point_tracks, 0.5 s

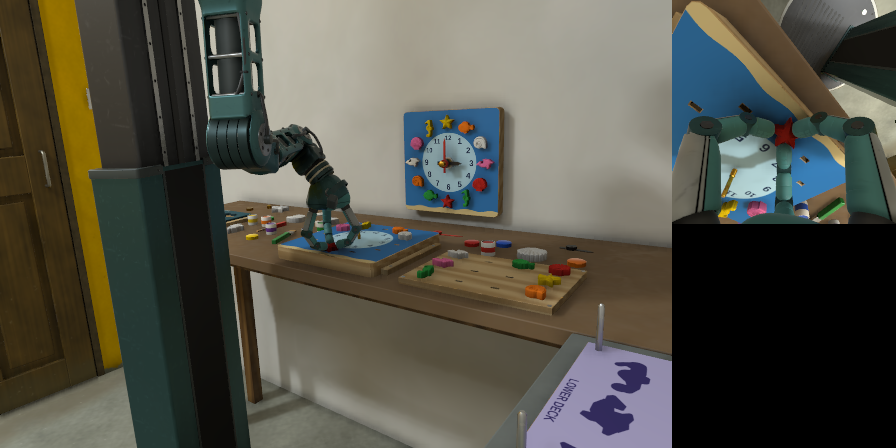R -10 53 1071, 7 97 22, -92 -3 39, 24, tips 0 -21 135, 17 10 136, -18 11 136. Base. Camera 325, -6 -97 -22
0: (326.5, 193.4, 1.044)
1: (339.7, 247.7, 1.062)
2: (321.3, 246.7, 1.080)
3: (0.000, -0.021, 0.135)
4: (0.017, 0.010, 0.136)
5: (-0.018, 0.011, 0.136)
base: (0.000, 0.000, 0.000)

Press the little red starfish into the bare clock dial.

0: (327.3, 193.0, 1.045)
1: (336.7, 247.1, 1.066)
2: (324.5, 246.4, 1.078)
3: (0.000, -0.017, 0.133)
4: (0.011, 0.006, 0.133)
5: (-0.012, 0.007, 0.133)
